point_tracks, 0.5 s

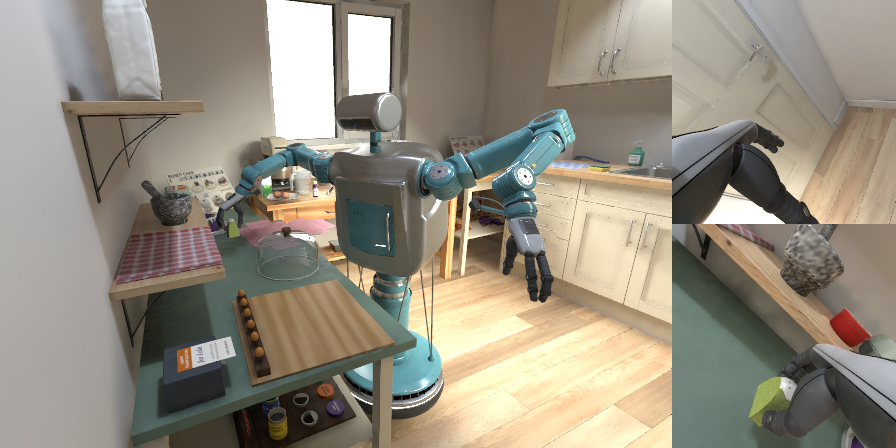R -429 8 1409, 2 95 30, -92 14 -38, 40, tips 16 19 124, 24 74 125, 7 74 125. L 397 125 736, 2 95 30, -5 -30 95, 96, tips 15 12 123, 21 -106 124, 4 -106 125. Base. Camera 556, -2 -95 -30
0: (227.3, 196.5, 1.373)
1: (238.2, 223.9, 1.420)
2: (223.2, 226.0, 1.398)
3: (0.016, 0.019, 0.124)
4: (0.024, 0.074, 0.125)
5: (0.007, 0.074, 0.125)
10: (527.8, 228.1, 0.700)
11: (505.6, 269.4, 0.792)
12: (536.0, 294.5, 0.681)
13: (0.015, 0.012, 0.123)
14: (0.021, -0.106, 0.124)
15: (0.004, -0.106, 0.125)
base: (0.000, 0.000, 0.000)

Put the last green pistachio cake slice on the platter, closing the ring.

0: (227.3, 196.6, 1.375)
1: (236.3, 224.3, 1.419)
2: (225.0, 225.8, 1.402)
3: (0.017, 0.028, 0.123)
4: (0.023, 0.070, 0.124)
5: (0.006, 0.070, 0.124)
10: (526.7, 226.7, 0.702)
11: (504.9, 268.3, 0.793)
12: (535.1, 293.0, 0.682)
base: (-0.041, -0.107, -0.001)
